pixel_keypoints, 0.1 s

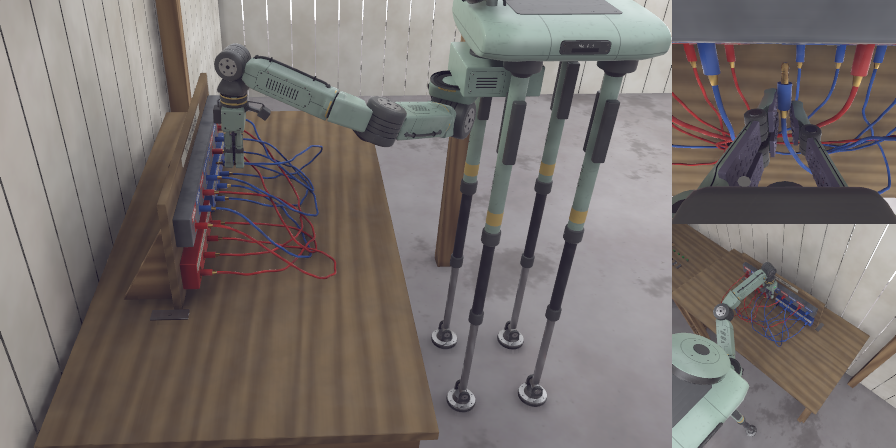R -248 -159 1594, -7 83 55, -5 -55 83, 12. Base. Camera 938, 1 -83 -56

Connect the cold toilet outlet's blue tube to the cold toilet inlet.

R396336502396405505397400499 B500500500
